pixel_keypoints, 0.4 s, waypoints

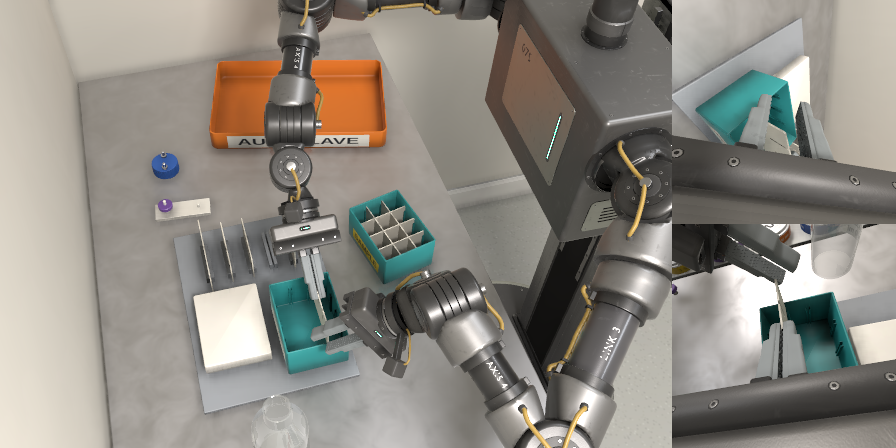R -32 113 1248, 21 98 -5, -96 20 -17, 1. L -15 184 1192, -78 35 52, -61 -64 -47, 28. Camera 1174, 0 -62 -78

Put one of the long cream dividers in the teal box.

R465500507484602506475606507 L550639500
